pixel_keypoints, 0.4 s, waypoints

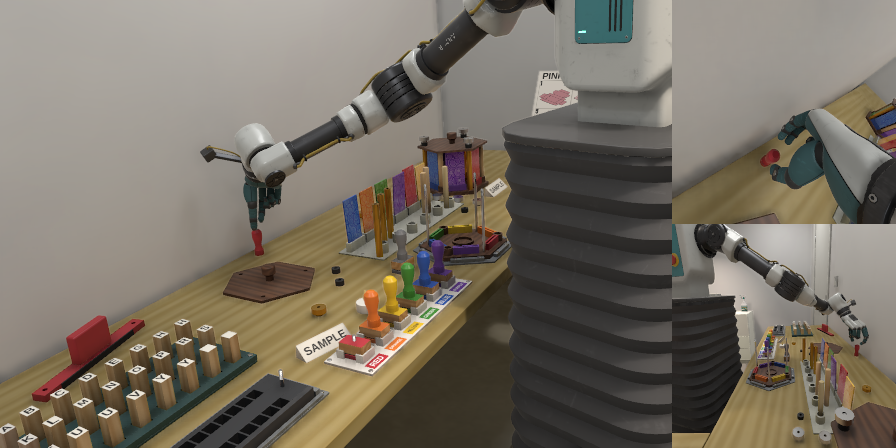R -182 -9 1547, -4 94 33, 4 -32 95, 40, tips 14 19 124, 23 74 125, 6 74 125, -10 40 66, -21 40 59. Base. Camera 546, -10 -94 -32

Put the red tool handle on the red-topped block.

R420437507418520504422506508t500500500i500500500m500500500l499500499 B500500500
